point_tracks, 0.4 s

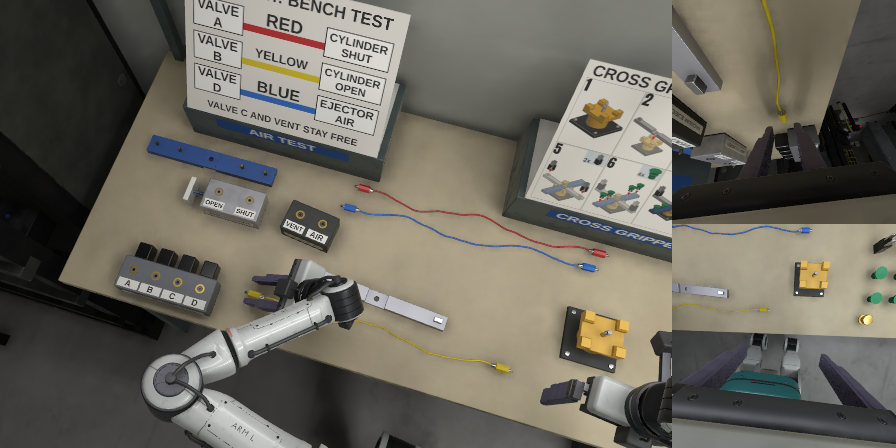R 388 290 860, -1 34 94, 92 37 -13, 128. L -163 137 1150, -68 3 74, -32 89 -33, 36. Base. Camera 2024, 1 -34 -94
0: (630.4, 412.4, 0.747)
1: (543.9, 394.5, 0.870)
2: (639.3, 434.7, 0.851)
10: (291.2, 294.2, 1.061)
11: (249.5, 303.4, 1.140)
12: (259.6, 277.6, 1.159)
base: (0.000, 0.000, 0.000)

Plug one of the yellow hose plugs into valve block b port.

0: (630.3, 412.3, 0.748)
1: (543.8, 394.5, 0.870)
2: (639.3, 434.6, 0.851)
10: (291.7, 297.4, 1.086)
11: (250.9, 306.3, 1.166)
12: (260.7, 280.9, 1.184)
